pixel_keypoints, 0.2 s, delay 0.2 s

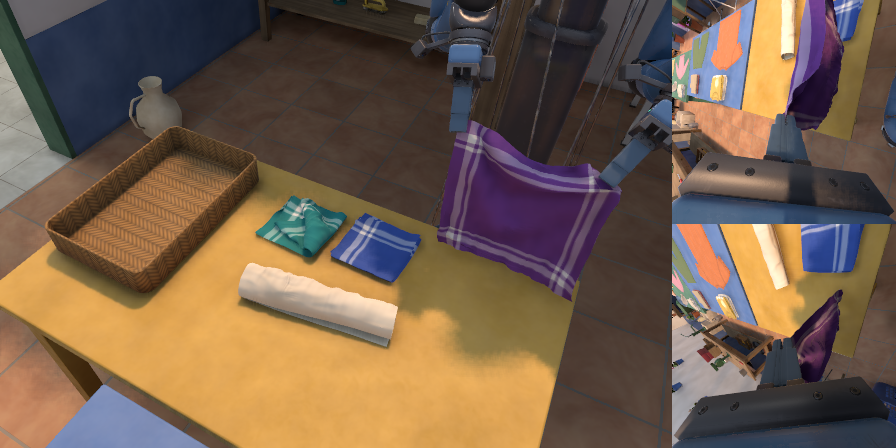R 210 -168 860, -11 99 8, 35 -4 94, 2. L 430 -74 787, -60 76 26, 36 -4 93, 2. Base. Camera 810, 2 -69 -72

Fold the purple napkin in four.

R626259509616364512618366506 L822352514764444509766444515 B500500500
